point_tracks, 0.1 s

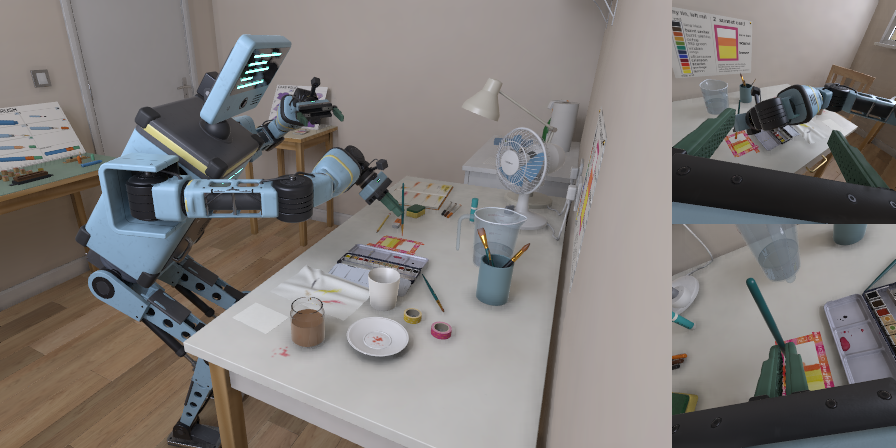R 186 -39 1273, 71 71 1, -44 46 -77, 6. L -40 -333 1371, 34 53 -77, -94 20 -28, 110. Base. Camera 573, -1 -92 -39
0: (369.3, 181.2, 1.271)
1: (399.2, 208.1, 1.283)
2: (396.4, 211.8, 1.263)
10: (311.1, 106.6, 1.464)
11: (302.9, 121.4, 1.353)
12: (341.5, 116.2, 1.390)
base: (0.000, 0.000, 0.000)

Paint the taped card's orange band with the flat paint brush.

0: (373.7, 184.6, 1.291)
1: (403.0, 211.3, 1.299)
2: (400.7, 214.3, 1.284)
10: (311.1, 106.6, 1.464)
11: (302.8, 121.3, 1.353)
12: (341.4, 116.2, 1.390)
